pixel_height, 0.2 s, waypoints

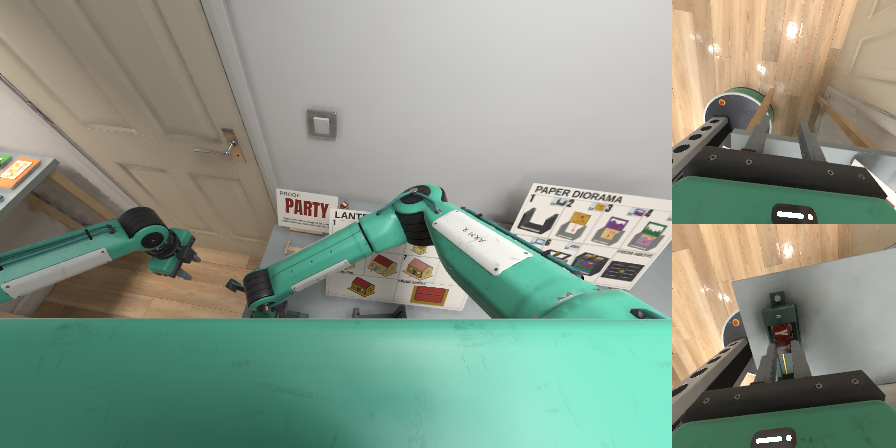R -176 758 169, -8 100 -3, 16 4 99, 21. L -399 670 274, 0 100 -1, 18 1 98, 42. Base. Head 0 58. Camera 813, 0 85 53, 100 0 0

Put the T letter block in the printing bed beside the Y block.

R273314049498500500492 L190267143500500499500 B500500500
